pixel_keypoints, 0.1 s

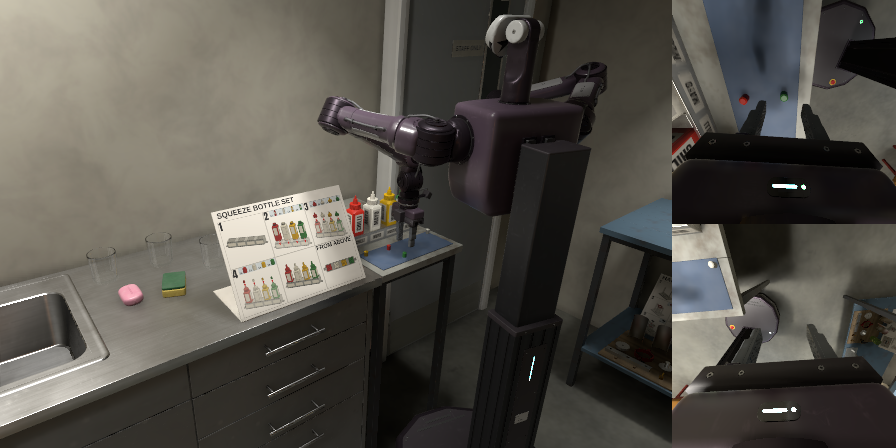R 543 -157 1767, -1 92 39, 79 -23 57, 64. L 231 53 1621, -1 92 39, 53 34 -78, 50. Base. Camera 751, 1 -92 -39

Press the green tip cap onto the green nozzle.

R652386500 L570483507572537513563529501 B500500500
